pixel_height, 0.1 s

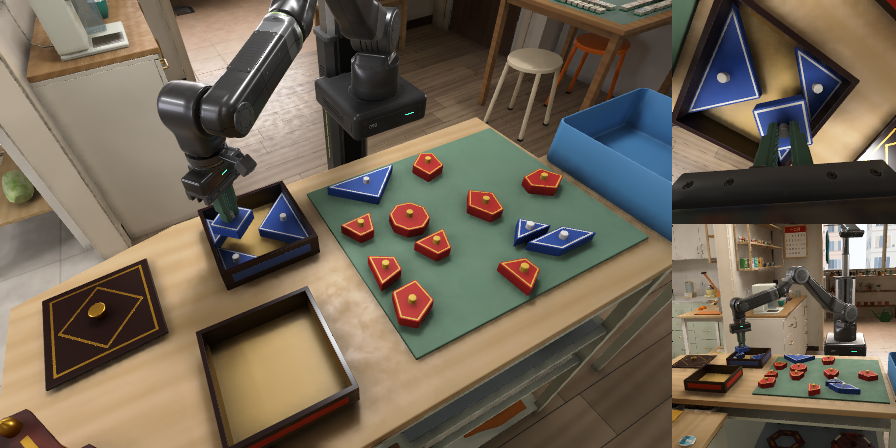R -237 515 539, 1 100 0, -44 0 -90, 13. Base. Camera 616, -4 72 69, 100 6 0

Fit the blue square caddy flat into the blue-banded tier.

R226213099500500500487 B500500500
